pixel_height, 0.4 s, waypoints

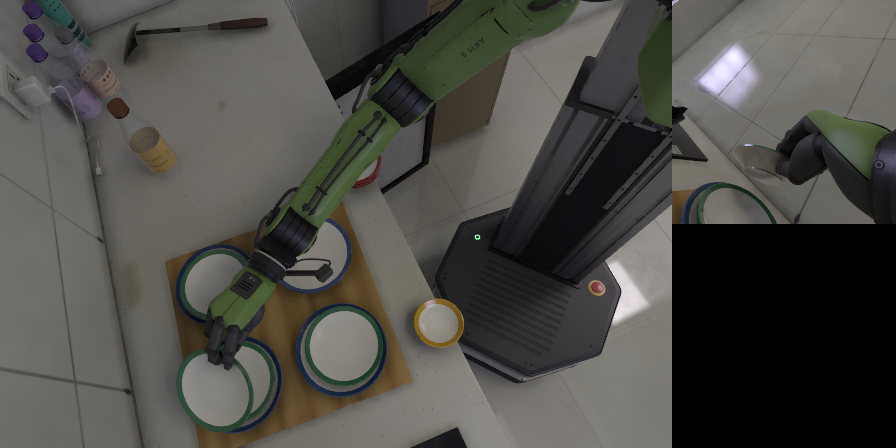R -253 720 114, -42 62 -67, -33 -79 -52, 0, tips 15 40 123, 25 52 125, 7 54 126, -10 43 56. Base. Camera 1254, -10 90 42, 99 11 0

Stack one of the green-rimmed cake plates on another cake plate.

R240353489500500500501t502527487i495486494m497481488r500500500 B500500500
